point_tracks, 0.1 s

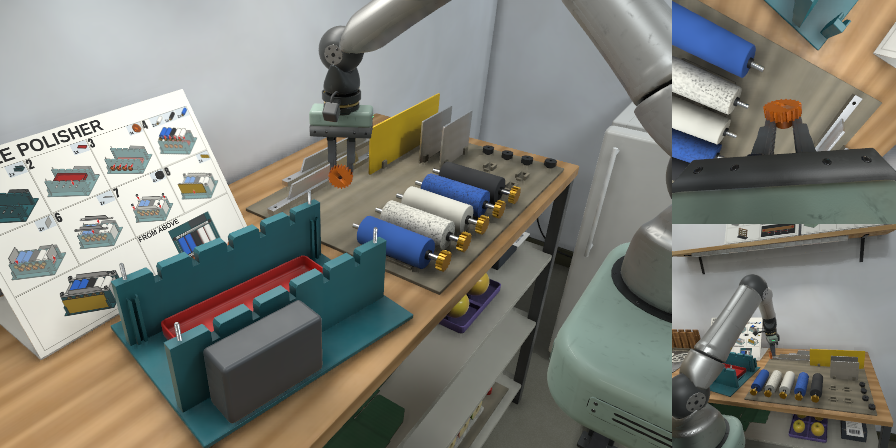R 11 -104 1070, 1 86 52, -99 -5 10, 21. Base. Camera 1408, 0 -86 -52
0: (340.5, 107.3, 1.008)
1: (351.4, 168.6, 1.068)
2: (330.1, 167.7, 1.072)
base: (0.000, 0.000, 0.000)

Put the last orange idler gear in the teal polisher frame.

0: (325.3, 109.7, 0.992)
1: (334.1, 171.2, 1.054)
2: (317.7, 171.6, 1.053)
